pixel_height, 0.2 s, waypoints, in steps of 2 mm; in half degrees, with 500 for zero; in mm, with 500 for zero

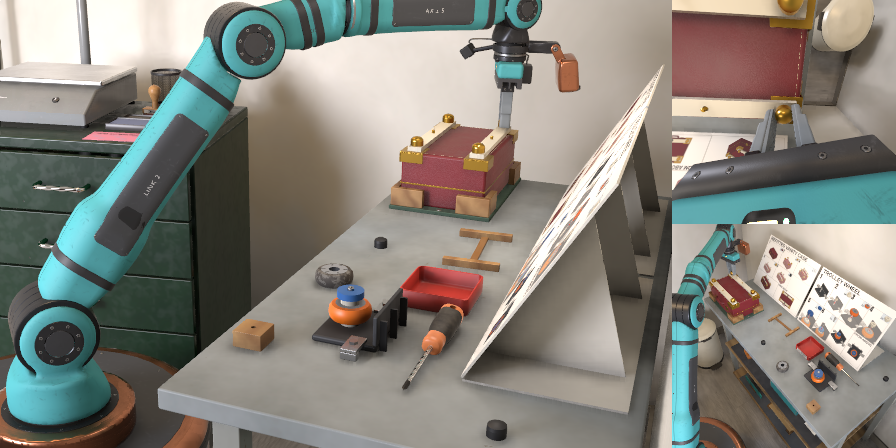R 345 395 1780, -1 100 0, 11 0 99, 23. Camera 1329, 0 33 94, 100 -1 0

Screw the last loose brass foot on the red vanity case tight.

R503119467499570500477
